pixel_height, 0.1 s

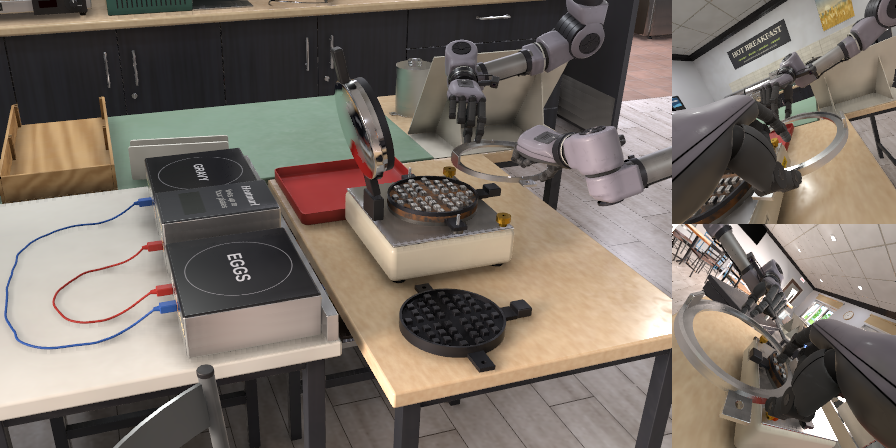R 290 579 1556, -8 88 -47, 4 -47 -88, 31, tips 14 14 124, 23 77 125, 5 43 75, -11 40 66, -27 38 59. L 391 582 1409, -4 83 56, 55 49 -68, 25, tips 15 -18 124, 23 -73 125, 5 -44 74, -11 -40 66, -27 -37 59. Base. Camera 747, 0 45 89, 100 0 0

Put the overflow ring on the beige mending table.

R490135165498503499485t508520497i500501500m500500499r500500499l500500500 L549159164502503500485t503480496i500500500m500500500r500499499l500499499 B500500500
